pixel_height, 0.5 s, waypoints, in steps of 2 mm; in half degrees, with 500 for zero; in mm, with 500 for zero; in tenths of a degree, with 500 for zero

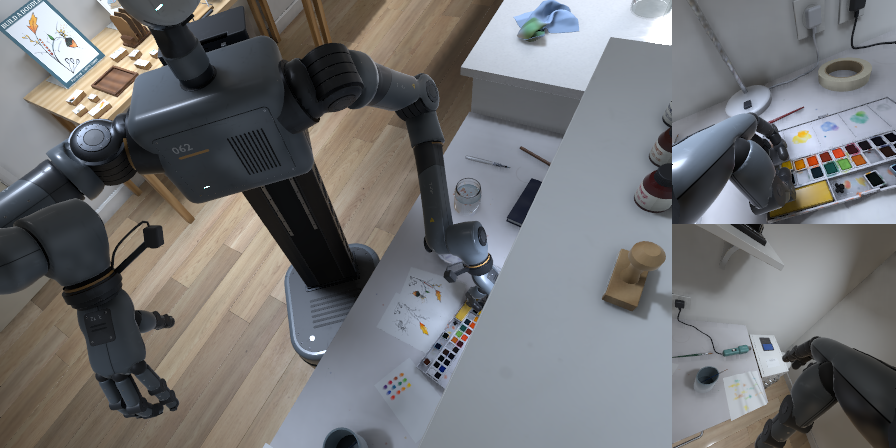R -369 538 154, 0 100 0, 17 0 -98, 96, tips 17 -13 122, 29 106 123, 6 107 125, -18 107 121. L 136 1042 366, -27 94 -20, -84 -12 53, 2, tips 18 -31 108, 25 -56 109, 6 -44 70, -13 -41 62. Base. Camera 1796, -19 82 54, 98 22 0

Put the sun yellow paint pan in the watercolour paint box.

R164360629 L483312376504499488498t501497499i500503499m500500500r500500500 B500500500
